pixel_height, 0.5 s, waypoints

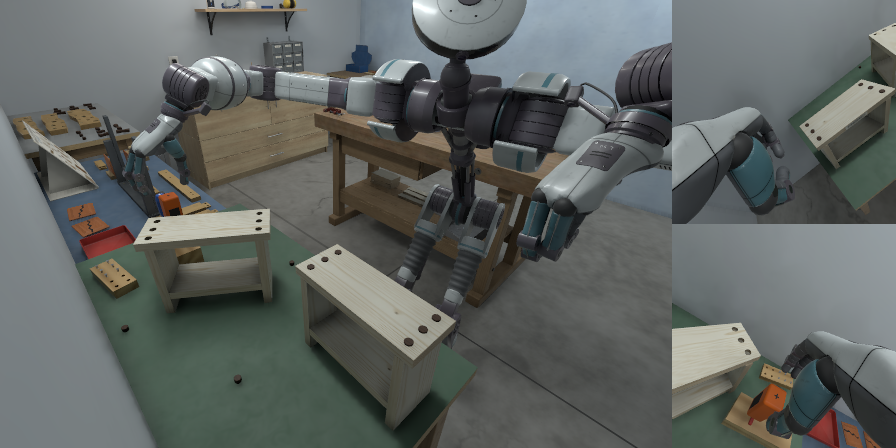R -444 384 810, 0 100 0, -76 0 -65, 75, tips 22 10 154, 30 106 155, 6 106 155. L 292 291 386, 0 100 0, 81 0 58, 6, tips 24 -39 133, 26 -78 136, 9 -54 93. Base. Camera 646, 0 53 85, 100 0 0

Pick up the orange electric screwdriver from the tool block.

R172207191500498500489t500504500i500492500m500492500 L544252355500500500499t500500500i499500500m500500500 B500500500
